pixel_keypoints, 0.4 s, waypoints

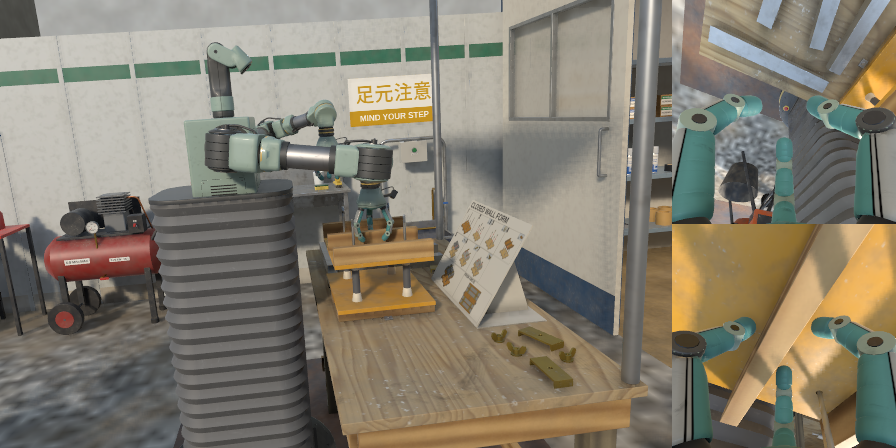R 113 34 1580, 6 97 25, 7 24 -97, 60, tips 0 -38 146, 32 19 147, -33 19 146. L -26 -184 1963, 7 98 21, 87 4 -48, 49, tips 0 33 146, 28 -16 147, -28 -16 147. Base. Camera 537, -7 -98 -21

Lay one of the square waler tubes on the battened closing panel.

R532416472534472470535479474t500500500i500500500m500500500 L489405510502451508480451510t500512500i511493500m489493500 B500500500
